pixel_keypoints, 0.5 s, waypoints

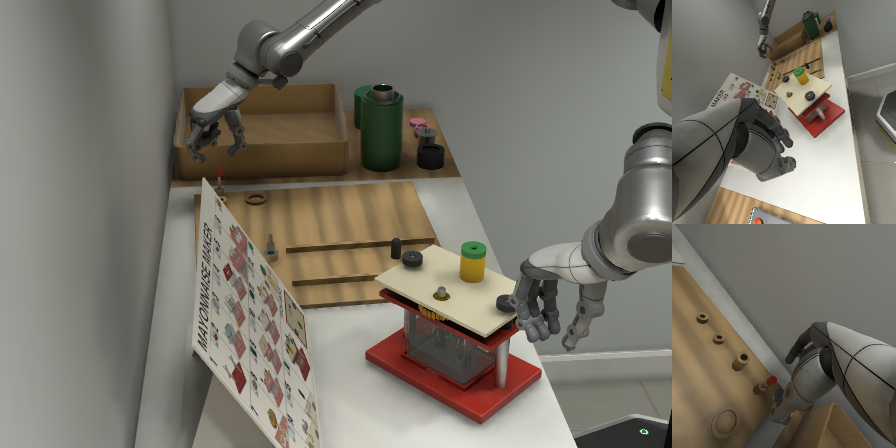R -227 -126 1903, -1 87 49, -88 22 -41, 27, tips 15 21 122, 17 81 123, 7 47 80, -11 43 71. L 260 125 1163, 0 87 49, 60 39 -70, 14, tips 16 -35 134, 25 -66 135, 6 -66 135, -11 -66 131. Base. Camera 925, 0 -87 -49

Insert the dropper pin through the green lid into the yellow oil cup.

R379322503392407502372412503t501504500i501495500m500500500r500501500 L733526500734670499709648501t500500500i500500500m500500500r500500500 B500500500
